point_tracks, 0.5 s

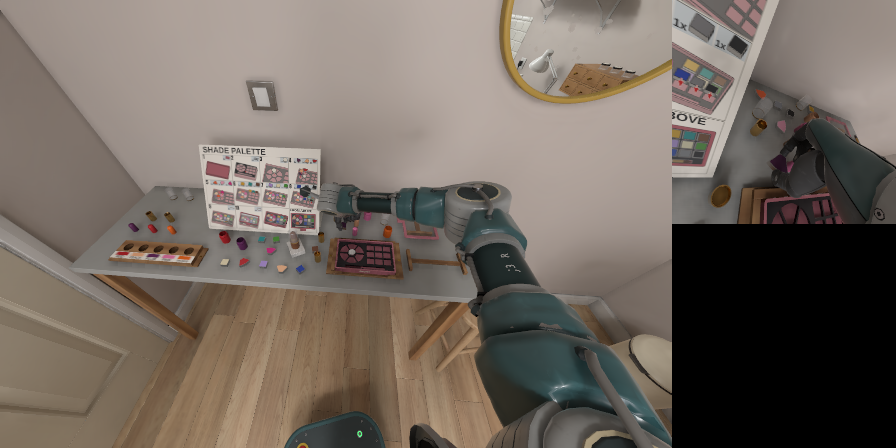R 25 0 794, -1 69 73, 49 -63 60, 11, tips 15 29 124, 15 66 125, 7 44 71, -10 41 63, -21 39 57. Base. Camera 630, 0 -69 -72
0: (343.5, 196.8, 0.707)
1: (340.0, 225.8, 0.784)
2: (344.1, 220.3, 0.803)
3: (0.015, 0.029, 0.124)
4: (0.015, 0.066, 0.125)
5: (0.007, 0.044, 0.071)
6: (-0.010, 0.041, 0.063)
7: (-0.021, 0.039, 0.057)
base: (0.000, 0.000, 0.000)

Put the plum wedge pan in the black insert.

0: (345.4, 214.3, 0.642)
1: (341.4, 242.1, 0.724)
2: (346.5, 239.6, 0.732)
3: (0.015, 0.032, 0.124)
4: (0.015, 0.062, 0.124)
5: (0.006, 0.044, 0.071)
7: (-0.021, 0.039, 0.058)
